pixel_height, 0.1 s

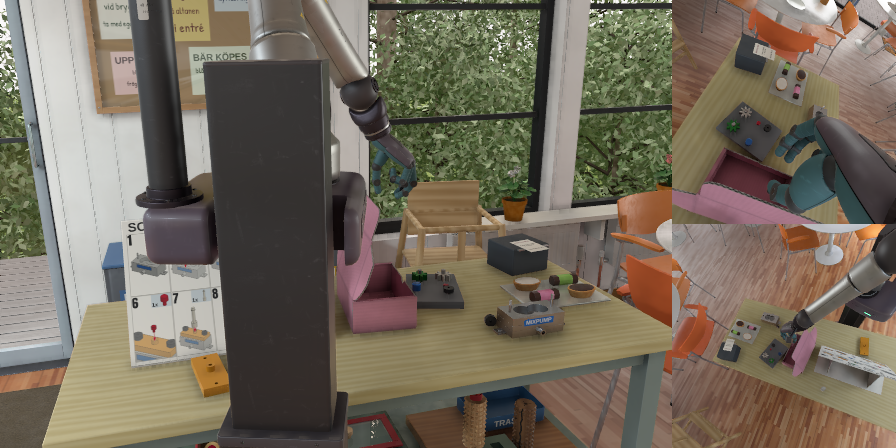R 111 305 1291, -22 97 14, 98 21 7, 30, tips 15 24 124, 23 69 125, 6 69 125, -10 40 66, -21 39 60. Base. Camera 589, -1 28 96, 100 2 0

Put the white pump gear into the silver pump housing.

R399209233497495516500t500499500i500500500m500500500r500500500l500500500 B500500500
